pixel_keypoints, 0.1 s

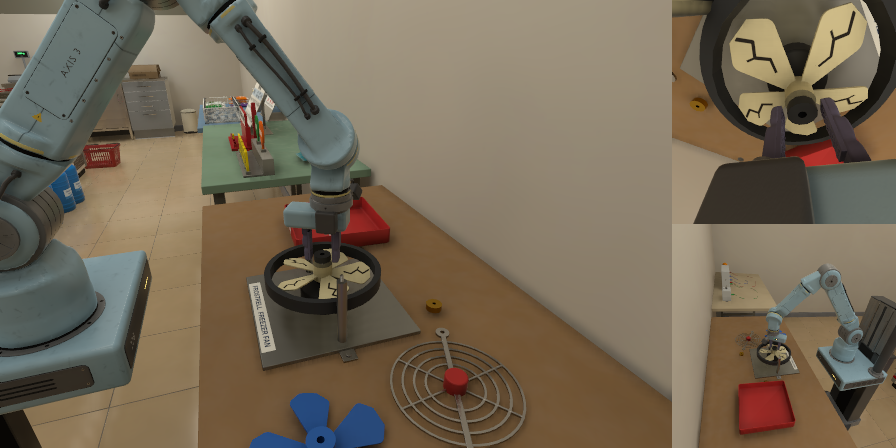R -6 52 660, 2 91 42, -97 -8 21, 37. Base. Camera 429, -2 -91 -41

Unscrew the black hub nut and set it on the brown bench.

R491448489505555471481539507 B500500500
